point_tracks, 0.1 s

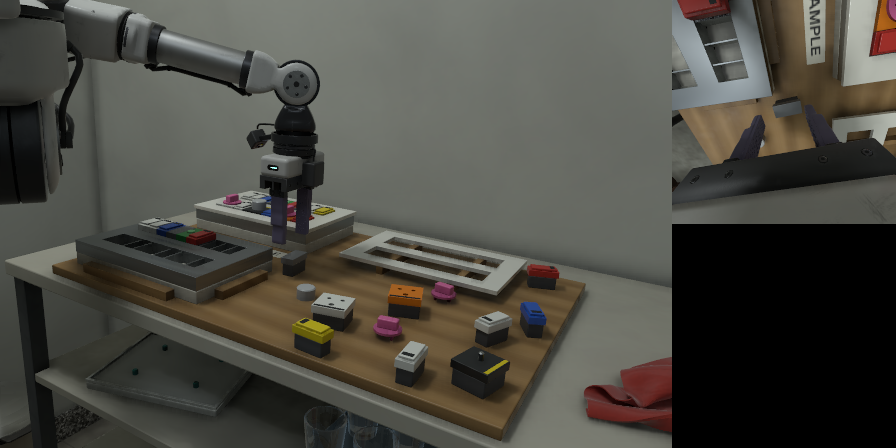R -70 11 887, -6 96 27, 46 -21 86, 57. Base. Camera 339, 5 -96 -27
0: (293.1, 153.1, 0.855)
1: (276.6, 235.5, 0.854)
2: (302.7, 224.6, 0.920)
base: (0.000, 0.000, 0.000)

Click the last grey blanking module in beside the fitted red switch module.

0: (295.4, 158.6, 0.857)
1: (279.3, 240.9, 0.856)
2: (305.0, 229.5, 0.922)
